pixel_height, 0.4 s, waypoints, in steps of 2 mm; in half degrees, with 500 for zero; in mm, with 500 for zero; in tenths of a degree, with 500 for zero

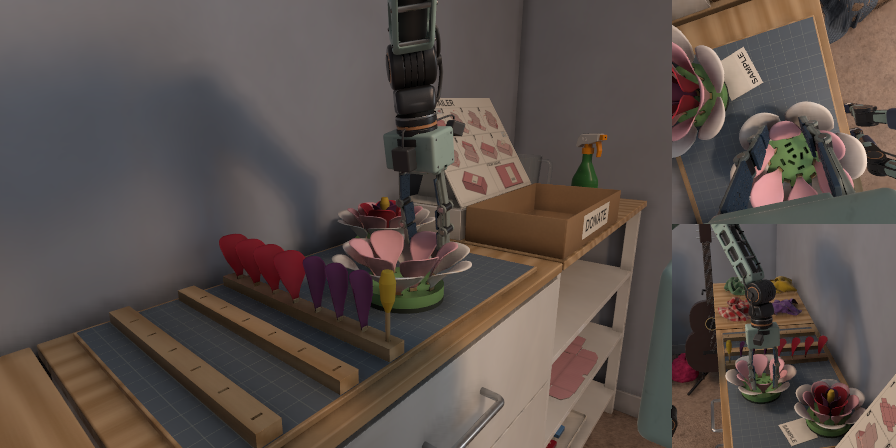R 149 207 728, 13 98 15, 71 1 -70, 53. Base. Camera 1108, -1 25 97, 100 3 0

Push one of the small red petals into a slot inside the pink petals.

R425233450501500499513 B500500500
